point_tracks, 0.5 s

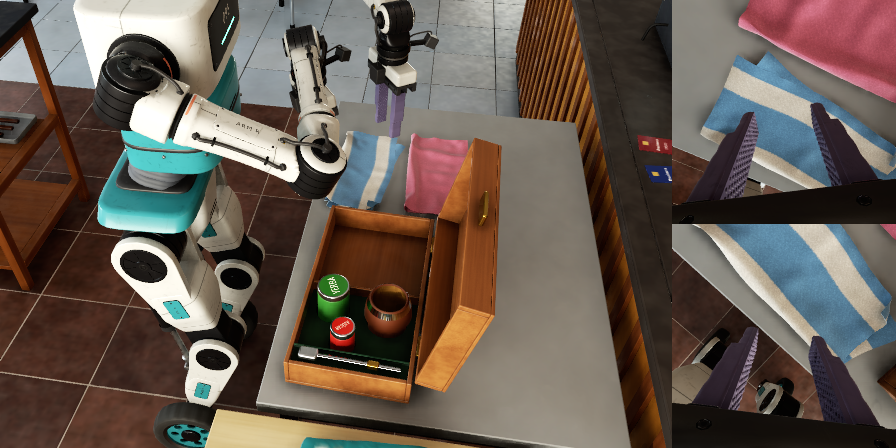R -24 -168 1447, 15 67 73, 43 62 -65, 51. L 117 -225 1504, -1 72 70, 44 63 -64, 53. Base. Camera 973, 0 -72 -69
0: (314.2, 101.2, 1.359)
1: (317.1, 136.6, 1.470)
2: (331.0, 154.4, 1.424)
10: (390.2, 76.8, 1.421)
11: (394.7, 131.9, 1.481)
12: (378.9, 114.6, 1.528)
base: (0.000, 0.000, 0.000)

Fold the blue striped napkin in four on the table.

0: (319.1, 93.8, 1.385)
1: (331.8, 128.6, 1.495)
2: (334.5, 149.5, 1.438)
10: (393.2, 85.0, 1.402)
11: (392.4, 141.9, 1.457)
12: (387.5, 121.7, 1.512)
